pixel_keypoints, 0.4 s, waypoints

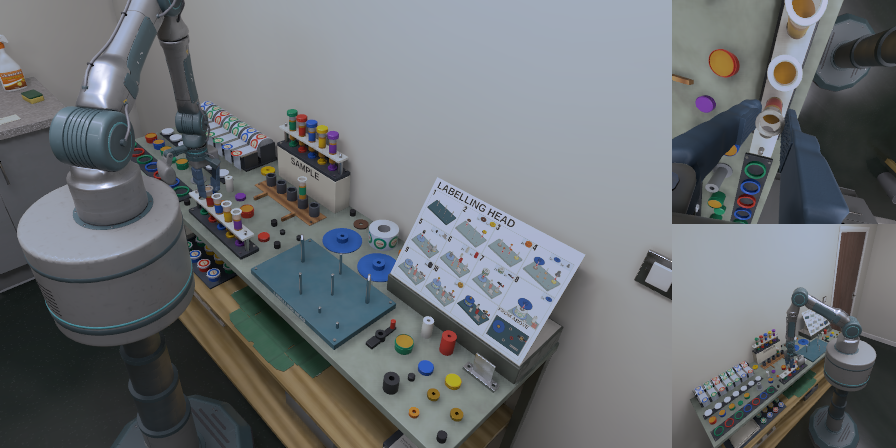R -424 -101 1637, -1 80 61, -75 39 -53, 29. Base. Camera 1902, 2 -80 -60

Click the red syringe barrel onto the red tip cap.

R364405502371453497365456507 B500500500
